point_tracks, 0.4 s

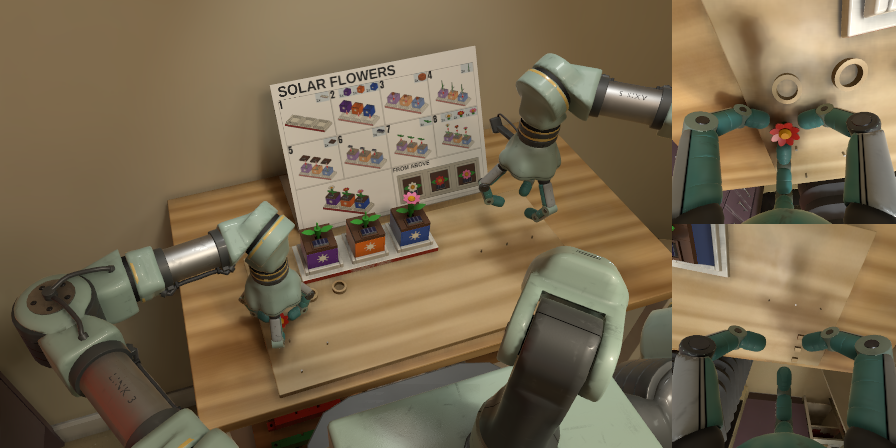R 314 -33 982, 3 69 73, 100 2 -6, 44, tips 0 -30 132, 26 15 133, -26 15 132. L -98 176 986, 3 69 73, 82 -43 37, 35, tips 0 25 133, 22 -13 133, -23 -13 133. Base. Camera 847, -3 -69 -73
0: (531.1, 150.2, 0.895)
1: (497.2, 203.9, 0.984)
2: (534.6, 204.4, 0.980)
3: (0.000, -0.030, 0.132)
4: (0.026, 0.015, 0.133)
5: (-0.026, 0.015, 0.132)
10: (271.1, 282.1, 0.898)
11: (292.5, 316.3, 0.996)
12: (265.3, 332.1, 0.975)
13: (0.000, 0.025, 0.133)
14: (0.022, -0.013, 0.133)
15: (-0.023, -0.013, 0.133)
base: (0.000, 0.000, 0.000)

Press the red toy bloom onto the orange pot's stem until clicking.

0: (531.2, 150.2, 0.895)
1: (497.2, 203.9, 0.984)
2: (534.7, 204.4, 0.980)
3: (0.000, -0.031, 0.133)
4: (0.025, 0.014, 0.132)
5: (-0.026, 0.014, 0.132)
10: (271.0, 282.1, 0.898)
11: (289.2, 318.2, 0.993)
12: (268.7, 330.1, 0.978)
13: (0.000, 0.020, 0.133)
14: (0.015, -0.008, 0.133)
15: (-0.015, -0.009, 0.133)
